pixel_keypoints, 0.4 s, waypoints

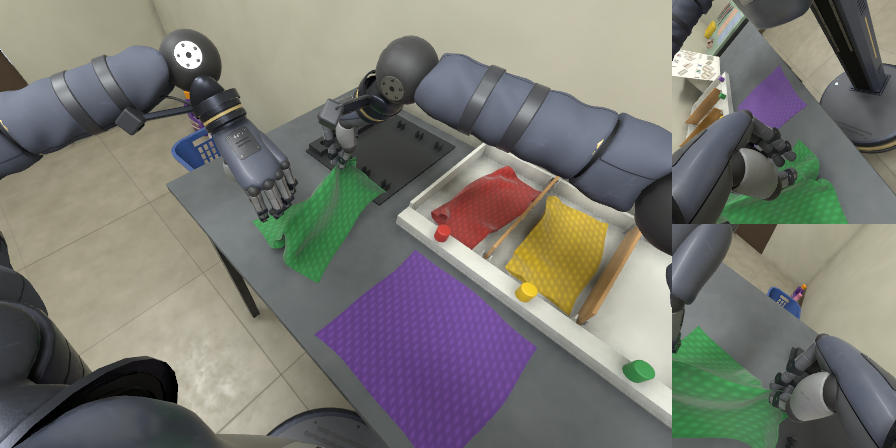R 3 -118 570, -1 61 79, -64 -61 46, 0, tips 16 35 125, 23 47 125, 5 47 125, -13 47 122, -28 49 110. L -117 -24 507, 6 58 81, -64 -60 48, 7, tips 14 -35 124, 22 -56 126, 4 -58 125, -13 -58 122, -27 -60 109. Base. Head 20 52. Camera 511, 0 -62 -79

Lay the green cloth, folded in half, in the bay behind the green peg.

R502309499504405500497397500t501520493i497491496m500496498r500501500l500500500 L402407519424470529438492517t500509500i499489500m500491500r500490500l500490500 B500500500
